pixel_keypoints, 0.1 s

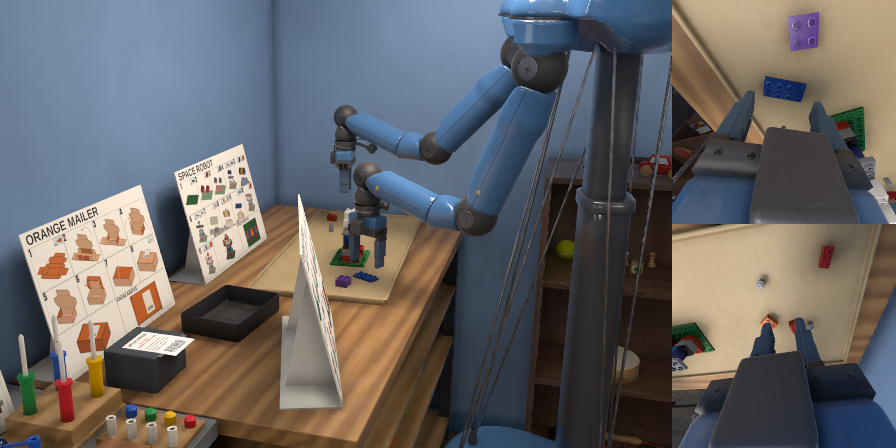R 30 -116 2382, 0 96 28, 18 -28 94, 30. L 81 92 1972, 0 96 28, -71 -20 67, 76. Base. Camera 706, 0 -96 -28

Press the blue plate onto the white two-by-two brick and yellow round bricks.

R509389500 L530494502517553502543566502 B500500500
